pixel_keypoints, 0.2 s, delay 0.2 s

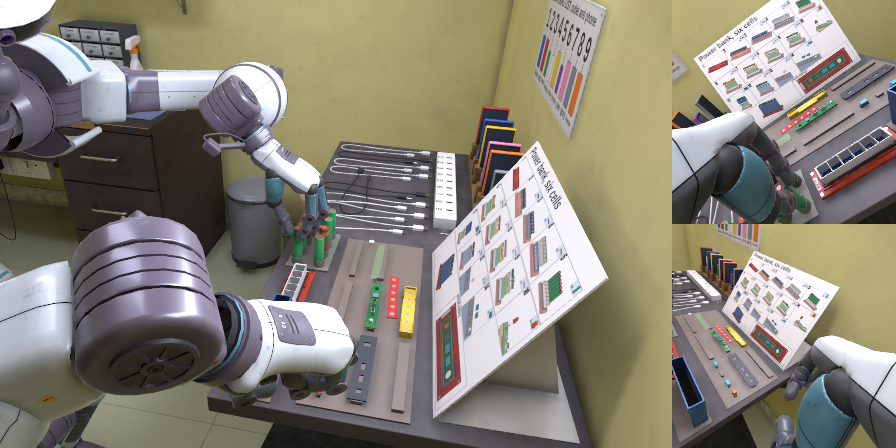R -49 169 524, -16 68 72, 93 -14 33, 11, tips 24 36 133, 26 80 135, 9 54 92. L -76 8 972, 0 87 50, -98 -9 16, 7, tips 22 -44 153, 30 -70 154, 5 -73 154. Base. Camera 578, 4 -87 -50

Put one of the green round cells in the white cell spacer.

R464650499t500499500i500500500m500500500 L458409441455500447465503445t501489497i499507498m500505498 B500500500
